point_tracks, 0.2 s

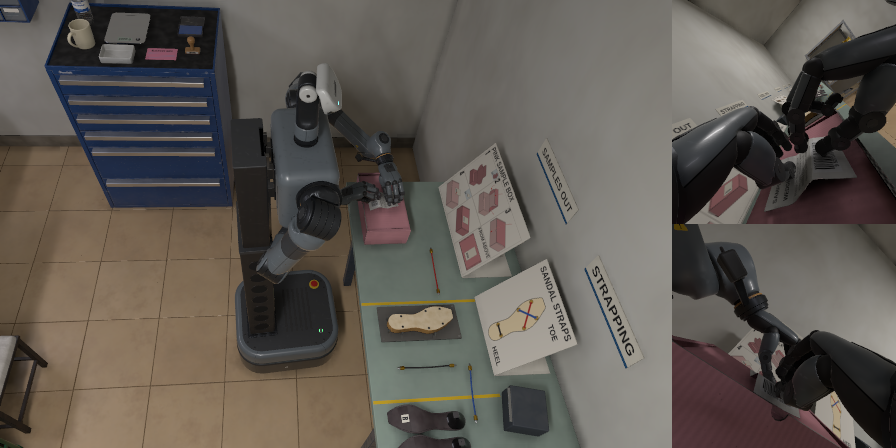R 140 -100 1831, 77 29 57, 63 -48 -61, 7, tips 16 38 121, 25 62 125, 6 62 125, -13 40 66. L 198 -88 1833, 10 91 39, -30 -35 89, 16, tips 17 -32 122, 25 -64 124, 6 -64 125, -14 -64 121. Base. Camera 1543, 9 -57 -82
0: (348.3, 184.9, 1.763)
1: (370.2, 197.8, 1.839)
2: (375.3, 194.0, 1.822)
3: (0.016, 0.038, 0.121)
4: (0.025, 0.062, 0.125)
5: (0.006, 0.062, 0.125)
6: (-0.013, 0.040, 0.066)
10: (386.3, 168.2, 1.786)
11: (386.5, 197.7, 1.849)
12: (390.4, 200.6, 1.817)
13: (0.017, -0.032, 0.122)
14: (0.025, -0.064, 0.124)
15: (0.006, -0.064, 0.125)
16: (-0.014, -0.064, 0.121)
base: (0.000, 0.000, 0.000)

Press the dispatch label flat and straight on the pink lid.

0: (349.4, 187.0, 1.775)
1: (370.4, 200.4, 1.853)
2: (376.6, 195.8, 1.833)
3: (0.016, 0.031, 0.124)
5: (0.006, 0.061, 0.125)
10: (386.2, 170.0, 1.798)
11: (384.5, 197.8, 1.876)
12: (391.9, 203.6, 1.816)
13: (0.013, 0.001, 0.123)
14: (0.025, -0.064, 0.125)
15: (0.006, -0.065, 0.124)
